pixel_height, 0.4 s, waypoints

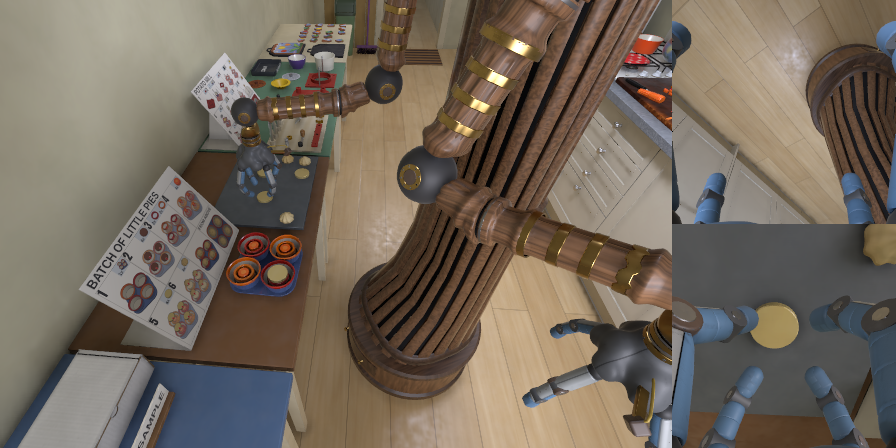R -274 763 927, 0 100 -1, -71 0 -70, 70, tips 0 -45 179, 44 0 179, 0 45 179, -44 0 178. L 430 618 193, 0 100 0, -100 0 -10, 195, tips 0 110 179, 110 0 179, 0 -110 179, -110 0 179. Base. Camera 841, -1 72 70, 100 1 0

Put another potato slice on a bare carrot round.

R261184075501500500501t500500500i499500500m500500500r500500500 L593391223500500500500 B500500500
